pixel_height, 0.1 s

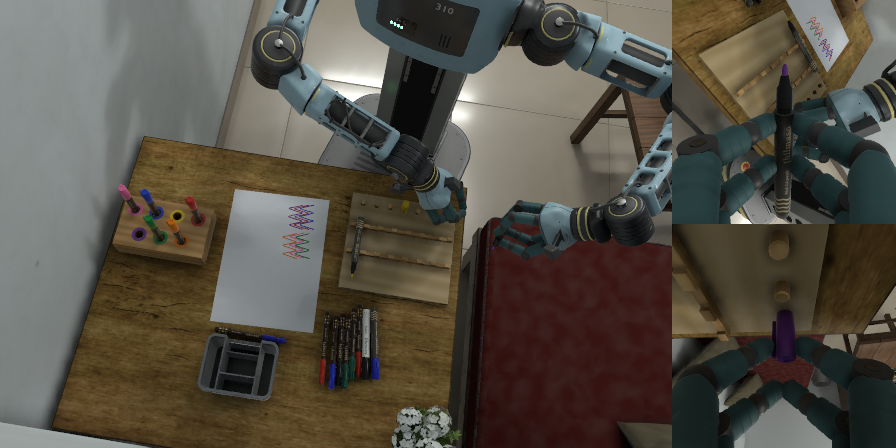R 302 1180 517, 58 81 -11, 19 0 98, 13, tips 18 -14 131, 19 15 131, -19 5 128, -19 -7 128. L 367 1069 426, -72 67 16, -45 -63 63, 6, tips 19 11 129, 19 -11 130, -19 -12 130, -19 11 130. Base. Camera 1235, 4 93 38, 100 -4 0

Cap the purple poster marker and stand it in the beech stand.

R454206071501500499488t501536474i500452455m500461461r500539462 L504230166493504503494t500466476i500548445m500548444r500452445
